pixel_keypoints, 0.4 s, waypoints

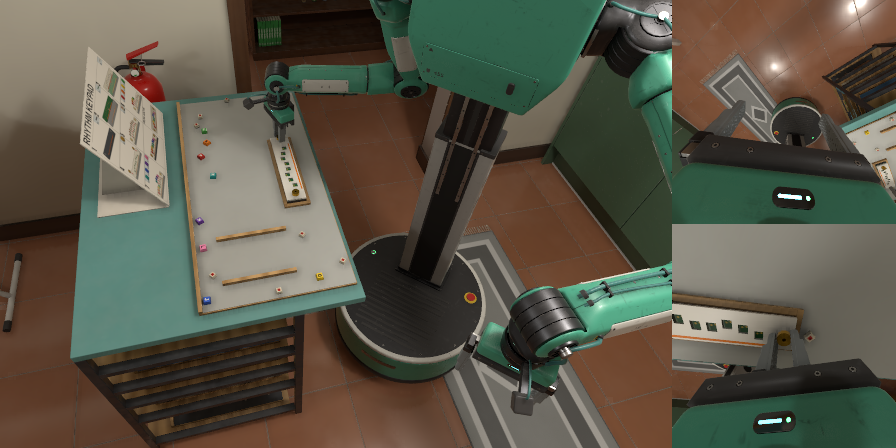R -178 -279 1508, -7 63 78, -54 -68 50, 20. L 263 258 791, -6 63 78, -87 -41 26, 110. Base. Camera 1063, 6 -63 -78

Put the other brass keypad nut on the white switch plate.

R442320501445370502441362500 L683685500 B500500500
